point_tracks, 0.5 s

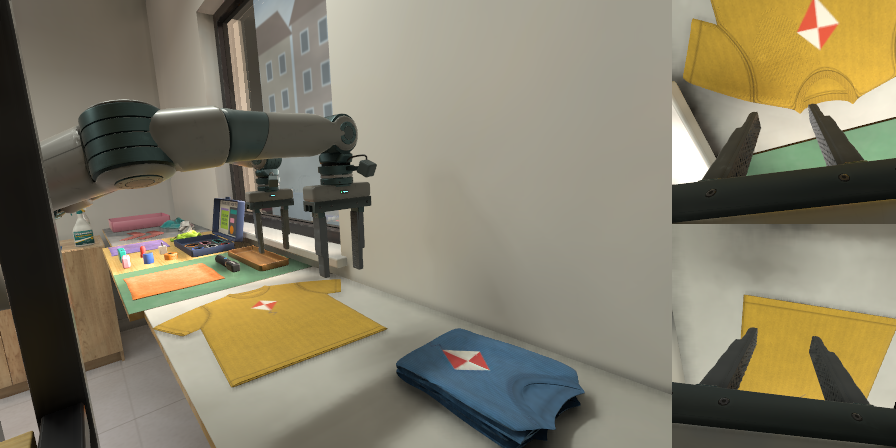R 11 86 699, 6 98 17, -85 14 -51, 69. L -182 67 1018, 6 98 17, -87 13 -47, 64. Base. Camera 353, -6 -98 -17
0: (337.3, 206.5, 0.679)
1: (358.6, 261.3, 0.722)
2: (321.5, 270.1, 0.676)
10: (269.4, 205.2, 0.998)
11: (259.1, 248.2, 0.999)
12: (286.5, 243.5, 1.038)
base: (0.000, 0.000, 0.000)

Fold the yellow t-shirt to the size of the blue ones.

0: (344.8, 239.4, 0.686)
1: (362.2, 292.9, 0.723)
2: (333.5, 301.4, 0.688)
10: (273.3, 222.1, 1.017)
11: (265.8, 263.9, 1.019)
12: (287.4, 259.5, 1.054)
